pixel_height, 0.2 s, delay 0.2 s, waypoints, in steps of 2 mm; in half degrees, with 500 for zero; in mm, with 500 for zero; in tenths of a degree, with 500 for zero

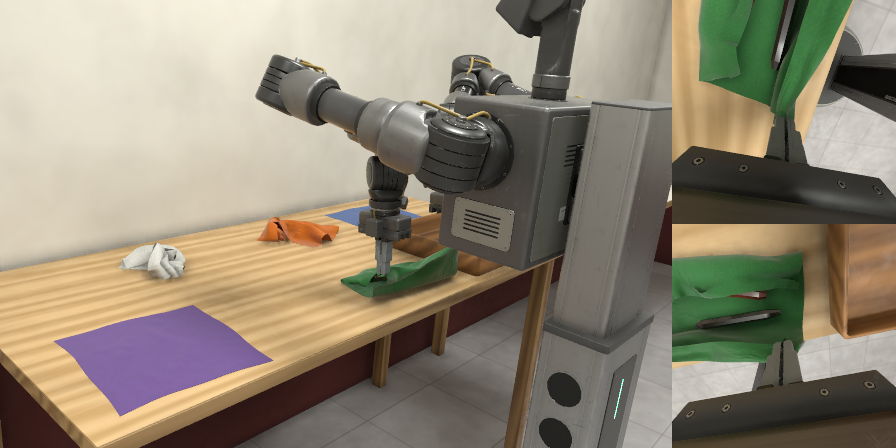R 303 437 1417, 6 100 -6, 70 0 72, 2. L 135 462 1261, 6 100 -6, 71 -8 -70, 2. Base. Camera 1346, 2 28 96, 100 -7 0

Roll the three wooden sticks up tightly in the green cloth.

R454240455498500498498 L387268443500500499498 B500500501
